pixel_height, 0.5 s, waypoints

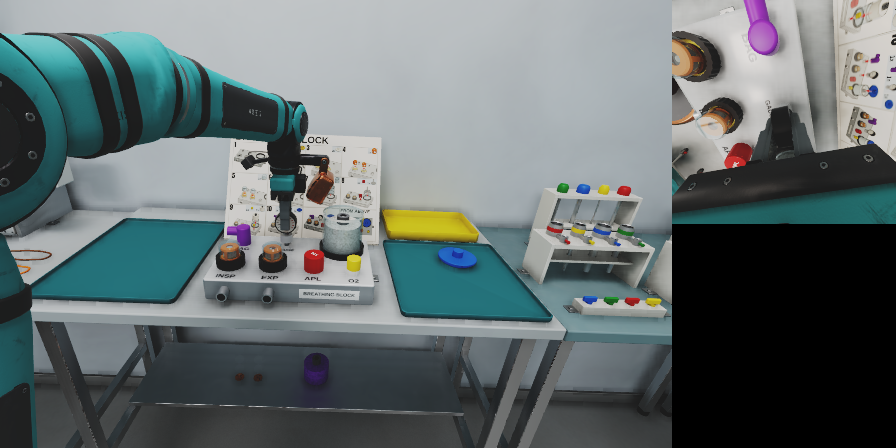R -101 327 718, 0 100 0, 0 0 100, 19. Camera 436, 2 41 91, 100 -4 0

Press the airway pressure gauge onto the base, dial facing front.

R285231084500500500481
